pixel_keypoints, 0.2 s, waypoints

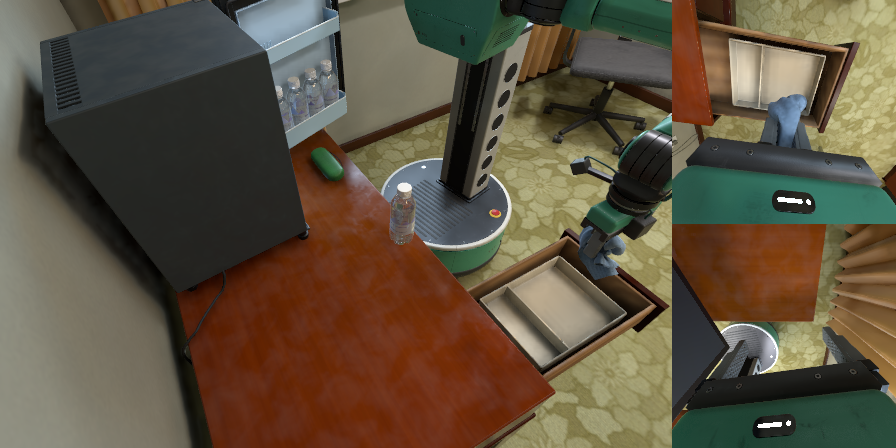R -210 -599 1237, 9 66 75, -60 -56 57, 110. L 491 45 706, 9 66 74, 90 -38 23, 16. Base. Camera 1498, -9 -66 -75

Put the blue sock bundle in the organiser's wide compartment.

R427169500446237500426221500 L788468499763530499751539501 B493490511
